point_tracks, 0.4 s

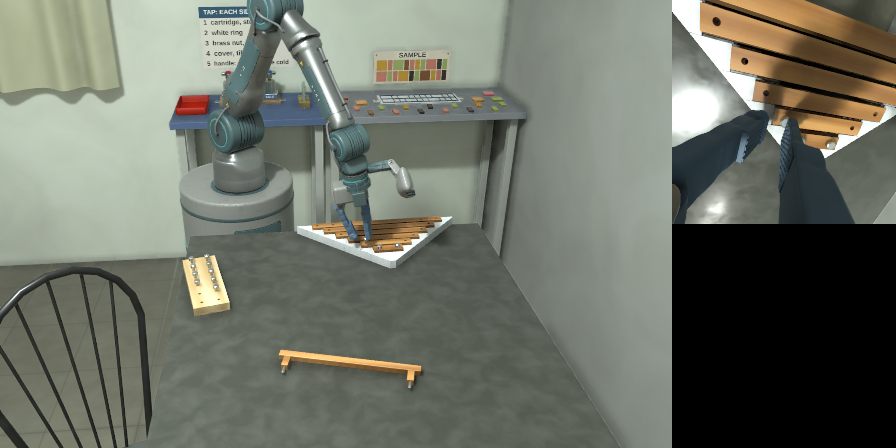R 73 23 1621, 17 87 47, 98 -18 -2, 19. Base. Camera 1584, 0 -89 -46
0: (356.7, 190.0, 1.565)
1: (356.3, 233.6, 1.622)
2: (371.4, 230.8, 1.621)
base: (0.000, 0.000, 0.000)

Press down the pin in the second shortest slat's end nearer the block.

0: (357.0, 195.4, 1.572)
1: (356.7, 238.6, 1.628)
2: (371.7, 235.8, 1.628)
